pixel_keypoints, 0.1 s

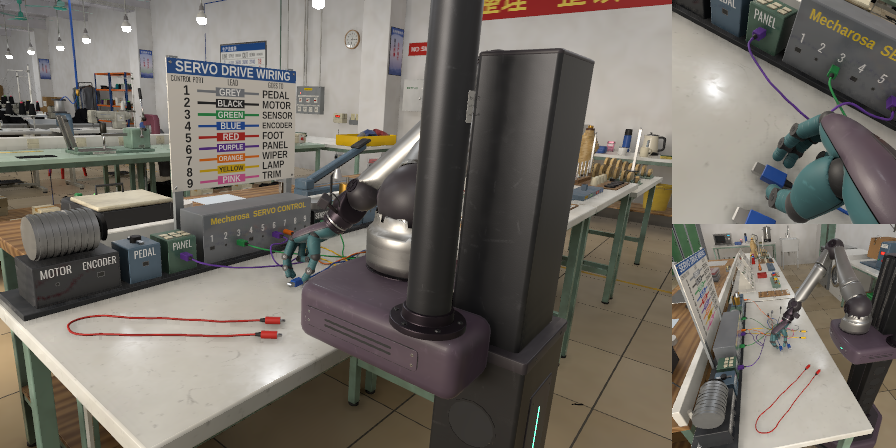R -86 114 1069, -21 98 -2, -83 -17 53, 25, tips 15 27 124, 24 67 125, 7 67 125, -10 40 66, -21 39 60. Base. Camera 403, 4 -97 -25

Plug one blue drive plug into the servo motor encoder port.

R473502501468581502455575499t500500500i500501500r500500499l500500500 B500500500
